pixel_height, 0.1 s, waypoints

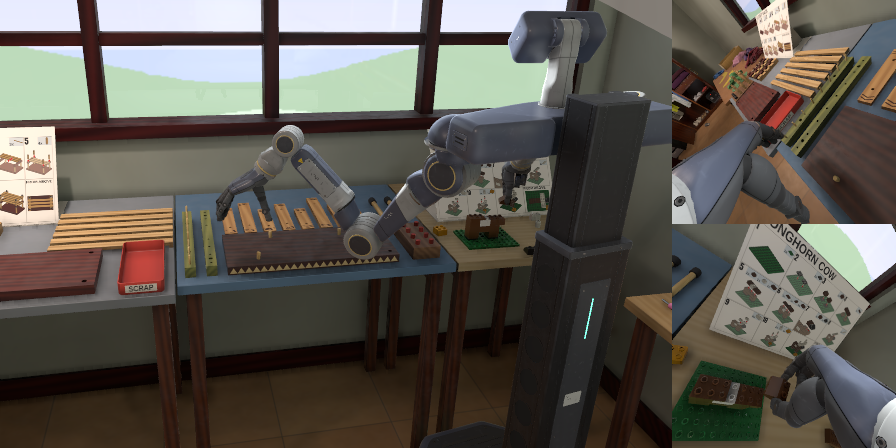R 526 671 1806, 0 100 1, 11 -1 99, 14, tips 16 27 124, 15 68 125, 7 45 63, -10 42 56, -22 42 51. L -211 638 1531, 0 100 0, 99 0 -13, 96, tips 15 12 123, 21 -106 124, 4 -106 125, -13 -107 122, -28 -104 102. Base. Camera 804, 1 39 92, 100 -3 0

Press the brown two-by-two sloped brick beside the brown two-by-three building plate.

R495197135500478501487t502522493i503480493m500500500r500500500l501500500 L245214167 B500499500
